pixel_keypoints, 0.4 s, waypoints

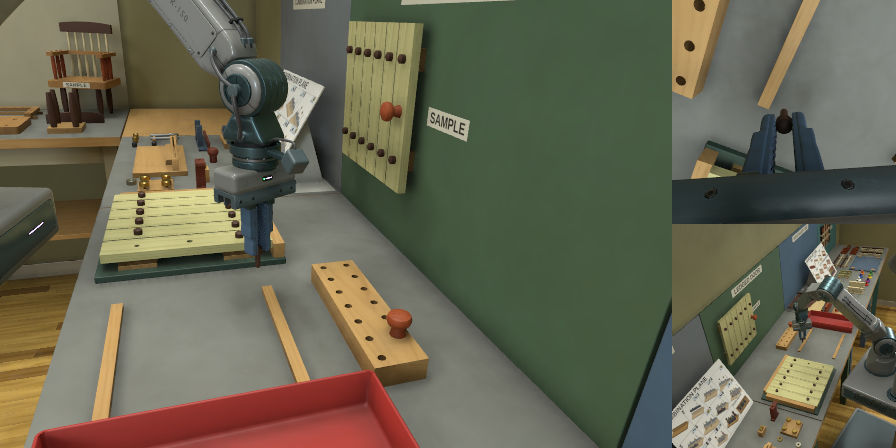R -116 29 711, -4 93 38, -66 26 -71, 13. Base. Camera 1212, 5 -92 -38

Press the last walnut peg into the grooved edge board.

R325384578338493566325498581 B500500500
